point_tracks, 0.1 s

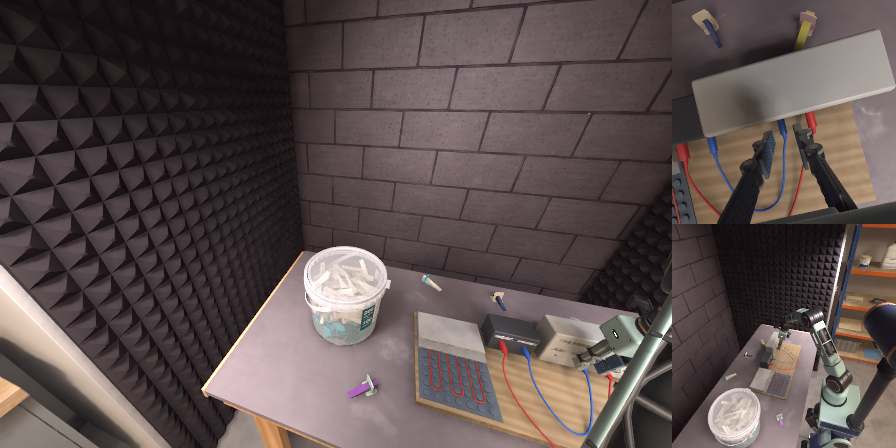R 628 343 547, 8 74 67, 96 12 -24, 32. Base. Camera 658, 0 -87 -49
0: (631.7, 344.8, 0.467)
1: (579.1, 360.6, 0.554)
2: (605.5, 366.4, 0.541)
base: (0.000, 0.000, 0.000)

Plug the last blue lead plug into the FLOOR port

0: (648.6, 338.9, 0.442)
1: (587.4, 355.8, 0.529)
2: (621.1, 363.2, 0.514)
